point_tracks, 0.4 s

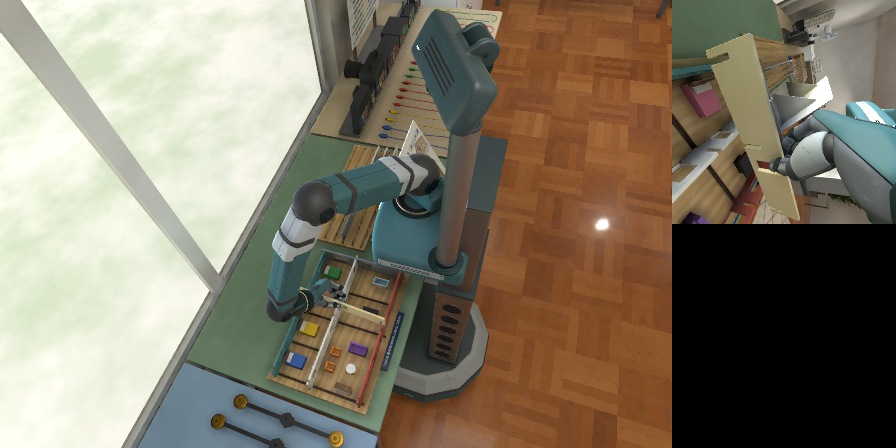R 8 240 1369, 65 53 55, 31 -84 44, 0, tips 17 39 125, 23 55 125, 4 54 126. Base. Camera 2203, -12 -56 -82
0: (311.1, 283.6, 1.303)
1: (336.6, 304.4, 1.364)
2: (338.6, 298.4, 1.373)
3: (0.017, 0.039, 0.125)
4: (0.023, 0.055, 0.125)
5: (0.004, 0.054, 0.126)
base: (0.000, 0.000, 0.000)

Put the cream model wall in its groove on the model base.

0: (310.6, 290.3, 1.312)
1: (335.9, 310.5, 1.374)
2: (337.8, 304.5, 1.383)
3: (0.020, 0.063, 0.115)
4: (0.021, 0.042, 0.120)
5: (0.004, 0.046, 0.122)
